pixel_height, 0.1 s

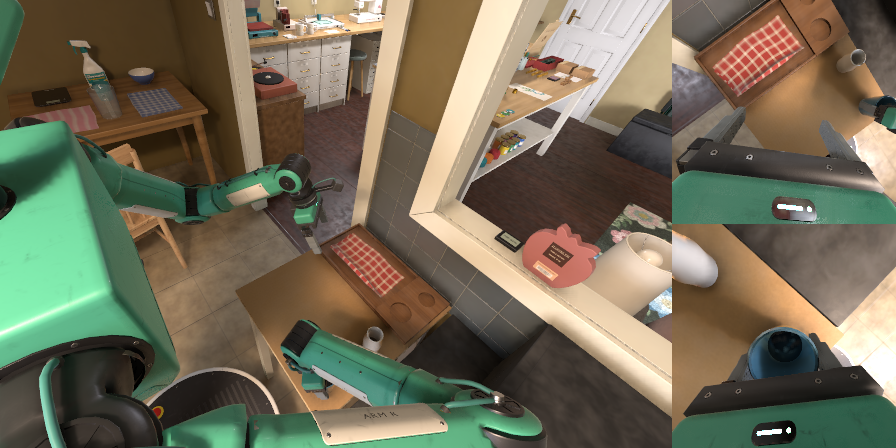R 35 823 258, 27 96 -2, -2 -1 -100, 72. L 5 622 573, 35 94 -4, -12 0 -99, 110. Base. Camera 855, 6 71 70, 100 -8 0

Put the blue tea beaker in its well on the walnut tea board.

R324377034500500500490 B500500500
